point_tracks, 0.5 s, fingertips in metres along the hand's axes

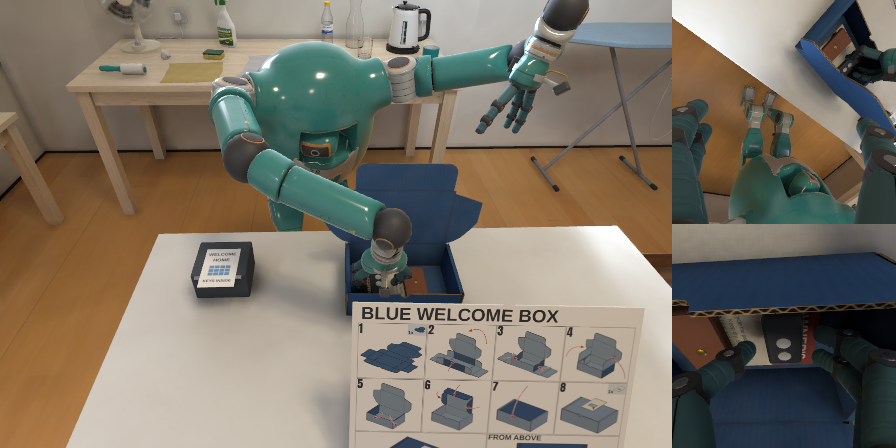R 96 127 920, 0 50 86, -100 0 1, 50, tips 0 -34 145, 12 34 147, -12 33 147. L 348 -210 886, -31 78 55, -71 19 -68, 126, tips 0 75 146, 12 -74 146, -12 -74 146. Base. Camera 734, 1 -77 -64
0: (383.7, 256.6, 0.816)
1: (394.1, 280.0, 0.920)
2: (362.6, 279.9, 0.920)
3 thumb: (0.000, -0.034, 0.145)
4 index: (0.012, 0.034, 0.147)
5 middle: (-0.012, 0.033, 0.147)
10: (529.5, 69.9, 0.820)
11: (481.6, 126.0, 0.836)
12: (511.9, 123.7, 0.935)
13 thumb: (0.000, 0.075, 0.146)
14 index: (0.012, -0.074, 0.146)
15 middle: (-0.012, -0.074, 0.146)
base: (0.000, 0.000, 0.000)

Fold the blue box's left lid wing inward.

0: (379.5, 219.4, 0.750)
1: (391.5, 249.1, 0.854)
2: (357.5, 249.1, 0.854)
3 thumb: (0.000, -0.035, 0.145)
4 index: (0.012, 0.033, 0.147)
10: (529.4, 69.7, 0.820)
11: (481.5, 125.8, 0.836)
12: (511.9, 123.5, 0.935)
13 thumb: (0.000, 0.074, 0.146)
